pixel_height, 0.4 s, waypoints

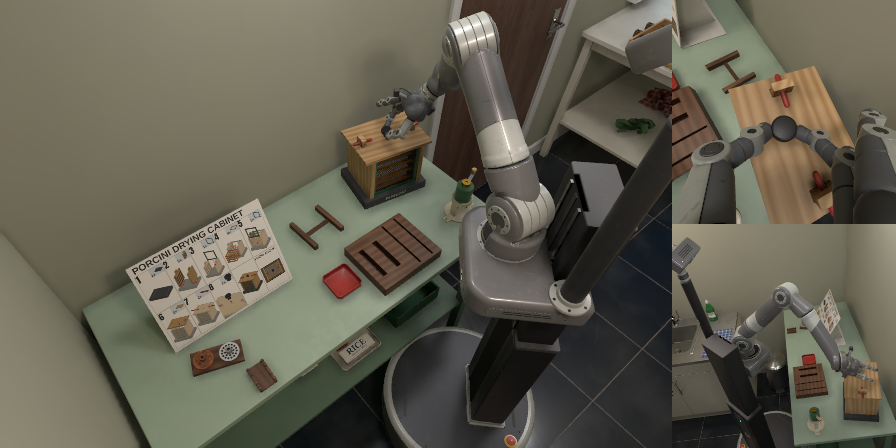R 165 1069 1290, -59 81 7, -3 -11 99, 26, tips 0 -26 175, 30 106 172, 0 23 177, -30 96 176. Base. Camera 1357, -1 77 64, 100 1 0

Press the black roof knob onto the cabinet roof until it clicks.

R390122281500501502485t500534484i500502498m500450470r500500500 B500500500
